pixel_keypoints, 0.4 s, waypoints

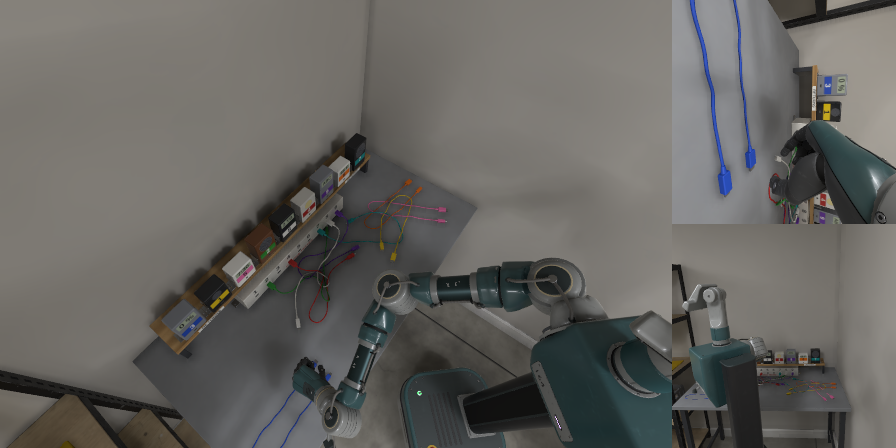R -71 417 979, 11 -17 98, -99 -15 8, 19, tips 15 23 124, 15 71 125, 7 43 74, -10 40 66, -22 39 59. Base. Camera 1119, 0 -55 -83

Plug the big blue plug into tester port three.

R450741529478717511465703523t500500500i500501500m500500499r500500499l500500500 B500500500
